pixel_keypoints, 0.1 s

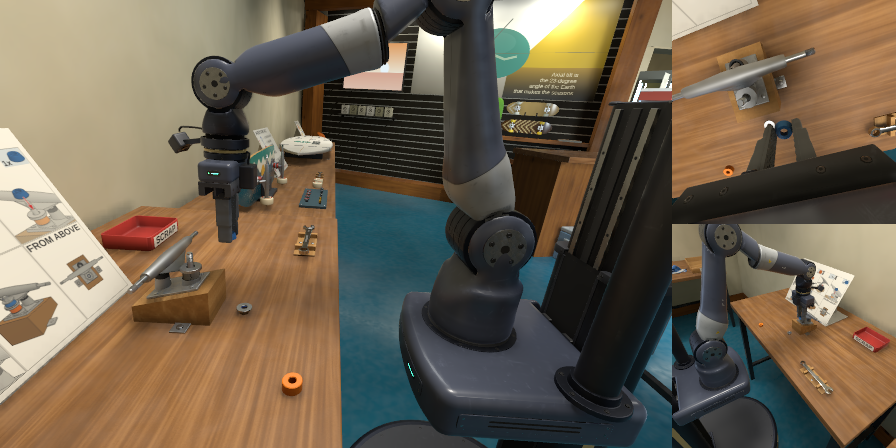R -178 12 538, -7 94 32, -1 -32 95, 24. Base. Camera 323, 7 -94 -33

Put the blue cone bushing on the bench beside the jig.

R408429559407533578410526534 B500500500
